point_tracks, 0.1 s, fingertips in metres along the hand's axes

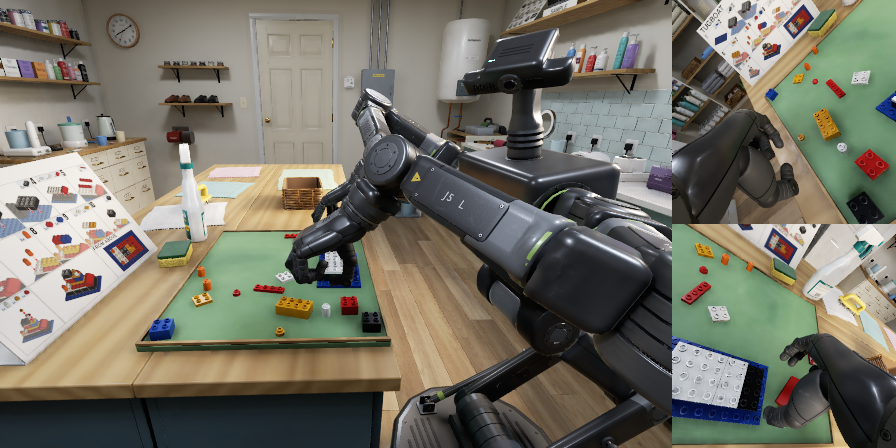R 1 19 832, -1 94 35, -97 -10 24, 67, tips 15 7 124, 24 89 126, 6 89 125, -10 40 66, -21 39 60. L -24 99 523, -2 93 36, 99 7 -11, 12, tips 17 -27 106, 17 -66 107, 6 -43 74, -10 -40 66, -22 -39 59. Base. Camera 392, 1 -94 -35
0: (335.8, 183.7, 0.790)
1: (352.4, 232.4, 0.822)
2: (318.7, 228.7, 0.843)
3 thumb: (0.015, 0.007, 0.124)
4 index: (0.024, 0.089, 0.126)
5 middle: (0.006, 0.089, 0.125)
6 ring: (-0.010, 0.040, 0.066)
7 little: (-0.021, 0.039, 0.060)
10: (320.2, 214.0, 0.481)
11: (329.9, 286.8, 0.522)
12: (309.9, 285.0, 0.525)
13 thumb: (0.017, -0.027, 0.106)
14 index: (0.017, -0.066, 0.107)
15 middle: (0.006, -0.043, 0.074)
16 ring: (-0.010, -0.040, 0.066)
17 little: (-0.022, -0.039, 0.059)
base: (0.000, 0.000, 0.000)

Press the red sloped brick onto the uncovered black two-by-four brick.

0: (335.1, 182.7, 0.827)
1: (349.5, 230.3, 0.853)
2: (320.5, 225.0, 0.887)
3 thumb: (0.015, 0.006, 0.124)
4 index: (0.024, 0.088, 0.126)
5 middle: (0.006, 0.088, 0.125)
6 ring: (-0.011, 0.040, 0.066)
7 little: (-0.020, 0.039, 0.060)
10: (320.3, 214.0, 0.481)
11: (329.9, 286.8, 0.522)
12: (310.1, 285.1, 0.525)
17 little: (-0.021, -0.039, 0.059)
